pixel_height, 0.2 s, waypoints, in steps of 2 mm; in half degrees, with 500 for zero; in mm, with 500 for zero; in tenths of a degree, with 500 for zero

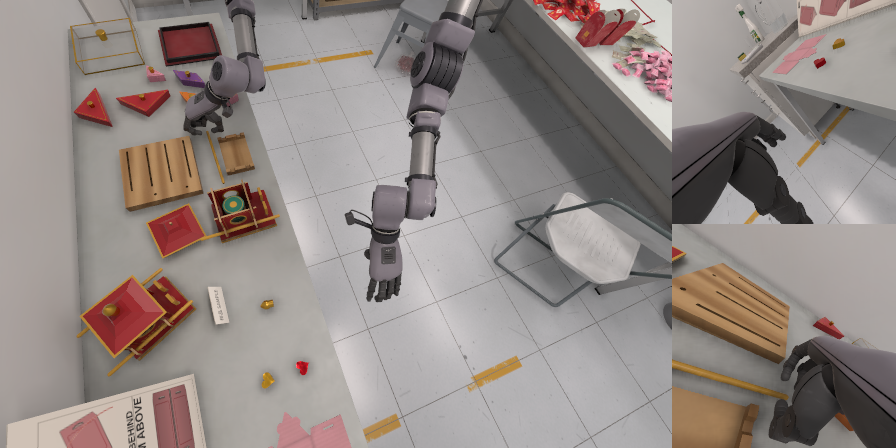R -315 757 643, 0 100 0, -100 0 -10, 14, tips 15 26 108, 23 66 110, 5 44 74, -11 40 66, -27 38 59. L 168 755 214, 0 100 0, -10 0 100, 96, tips 15 12 123, 26 -105 124, 5 -106 125, -16 -106 122, -40 -102 103. Base. Camera 1570, 9 90 42, 99 -10 0

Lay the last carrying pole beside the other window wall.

R208135399500500500495t500502500i500495500m500500500r500500500l500500499 L369274407 B500500500
